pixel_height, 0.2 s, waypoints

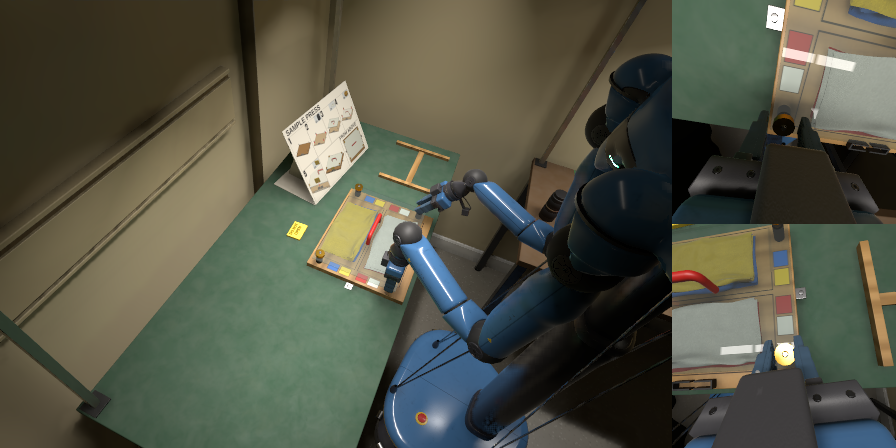R 397 1016 983, -56 80 19, 31 0 95, 28. L 265 1023 666, 1 100 -1, 40 0 92, 43. Base. Camera 1069, 7 75 65, 100 -9 0

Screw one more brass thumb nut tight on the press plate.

R420206053500500500472 L391281046500500500493 B500500500
